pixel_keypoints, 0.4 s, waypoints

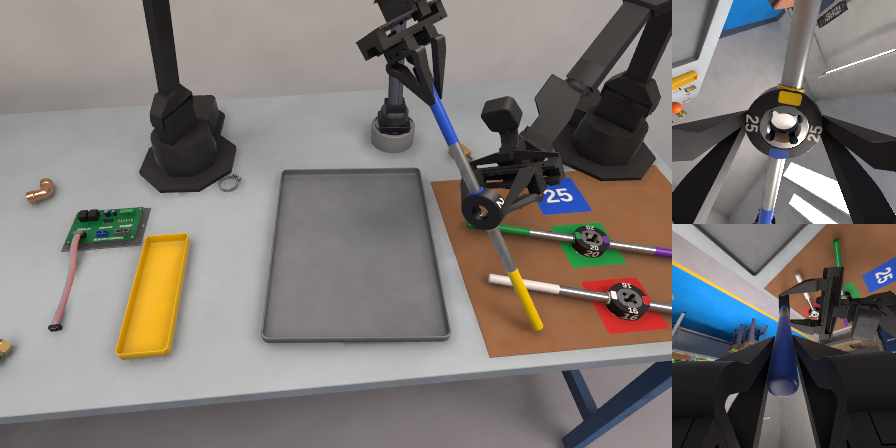R 129 -173 577, 48 84 25, 63 -53 57, 15. L 215 -25 630, -62 57 -55, 66 0 -75, 59. Camera 647, -2 -66 -75

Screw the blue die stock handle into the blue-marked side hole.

R555174500585313522604299477 L679411500670472506626474494
